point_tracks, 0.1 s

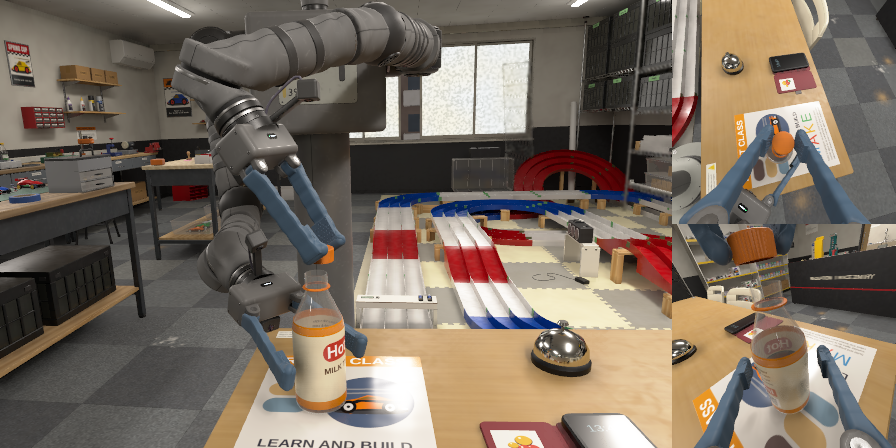R -16 168 589, 62 43 -65, -76 16 -63, 100. L -18 24 561, 55 83 -8, -42 20 -88, 32. Camera 1049, -3 -98 -21
0: (271.1, 304.6, 0.667)
1: (357.2, 341.6, 0.626)
2: (282.5, 373.6, 0.551)
10: (266.5, 160.3, 0.570)
11: (309.9, 248.3, 0.538)
12: (329.6, 238.1, 0.584)

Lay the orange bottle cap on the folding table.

0: (271.1, 304.7, 0.667)
1: (358.8, 340.9, 0.628)
2: (280.3, 374.6, 0.549)
10: (302.7, 146.8, 0.582)
11: (341.6, 233.2, 0.546)
12: (362.2, 225.1, 0.584)
